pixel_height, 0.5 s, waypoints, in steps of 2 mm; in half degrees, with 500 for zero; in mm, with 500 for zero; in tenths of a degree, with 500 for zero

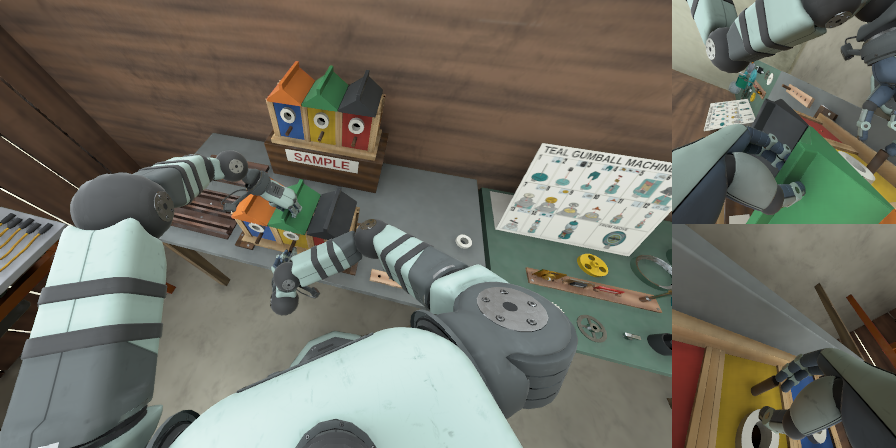R -146 671 313, 20 6 98, -65 76 8, 30, tips 13 21 104, 19 66 104, 5 62 105, -8 33 55. L -139 541 383, 6 98 18, -97 1 26, 17, tips 10 -24 104, 20 -55 105, 5 -53 105, -9 -35 52. Base. Camera 1518, 0 85 53, 100 0 0

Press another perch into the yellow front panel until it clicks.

R290253422503502498495t500500500i501493500m500496500r500500500 L288212484499500501485t503493499i500504499m500503500r500500499 B500500500
